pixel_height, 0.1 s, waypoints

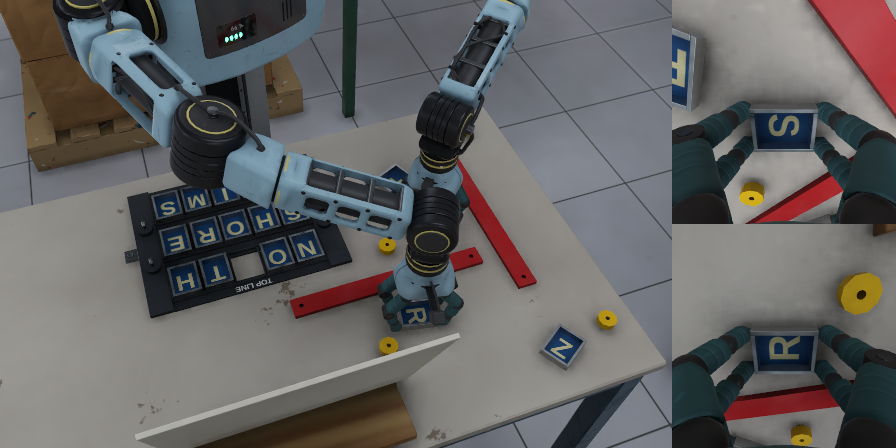R 125 884 537, 0 100 0, -99 0 -14, 58, tips 19 -36 131, 19 38 131, -19 37 131, -19 -37 131. L 160 886 731, 0 100 0, 89 0 -46, 53, tips 19 34 131, 19 -35 131, -19 -35 131, -19 35 131. Base. Camera 900, 0 78 63, 100 0 0

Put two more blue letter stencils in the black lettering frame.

R417310016500499500480t500514498i500478496m500479496r500521496 L429210024499499500485t500494499i500510499m500510499r500491499 B500500500
